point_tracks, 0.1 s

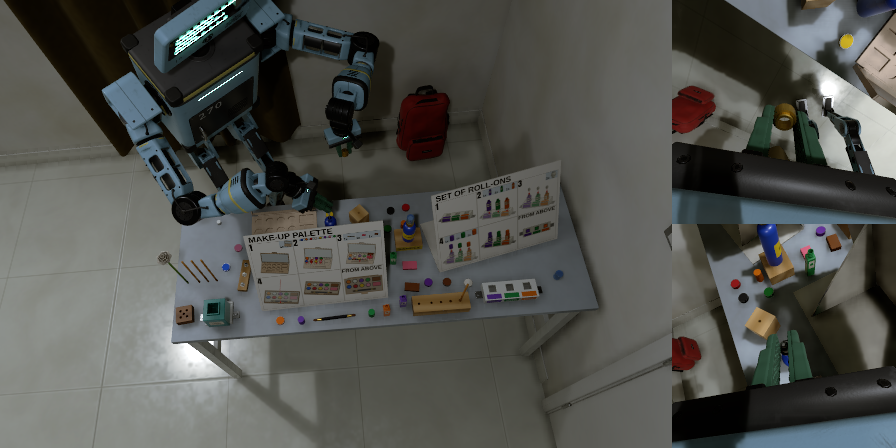R -27 -55 1630, 72 42 56, -17 88 -44, 10. L 29 -244 1703, 7 45 89, -93 35 -10, 24. Base. Camera 1605, -7 -46 -89
0: (298.4, 189.1, 1.563)
1: (327.6, 201.9, 1.637)
2: (325.9, 210.1, 1.623)
10: (341.2, 128.1, 1.596)
11: (337.4, 152.4, 1.701)
12: (349.5, 148.1, 1.705)
base: (0.000, 0.000, 0.000)

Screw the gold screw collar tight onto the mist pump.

0: (299.1, 192.5, 1.582)
1: (327.7, 206.4, 1.653)
2: (326.6, 211.8, 1.644)
10: (341.2, 128.1, 1.596)
11: (340.7, 151.2, 1.702)
12: (346.3, 149.3, 1.704)
